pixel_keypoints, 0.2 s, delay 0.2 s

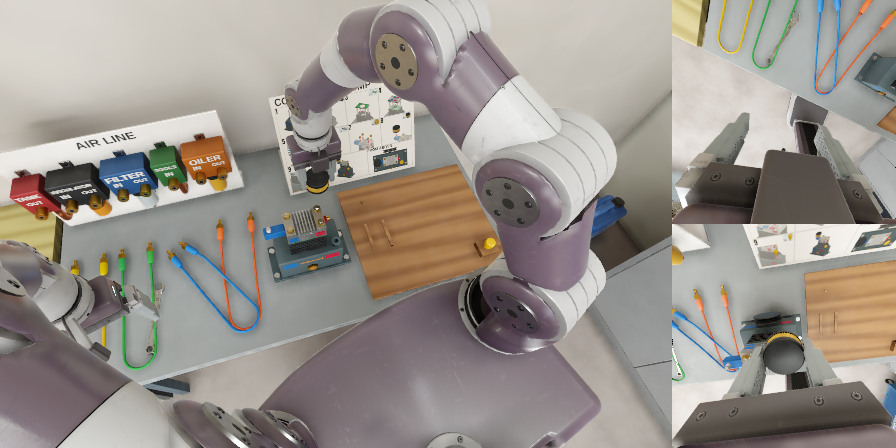R -42 -100 783, 0 47 88, 94 -29 15, 51. L -341 164 575, 0 48 88, 85 -46 25, 94. Base. Camera 906, 0 -48 -88

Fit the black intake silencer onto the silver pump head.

R432405442428470448456452452 L236621500319626500247683500 B500500500
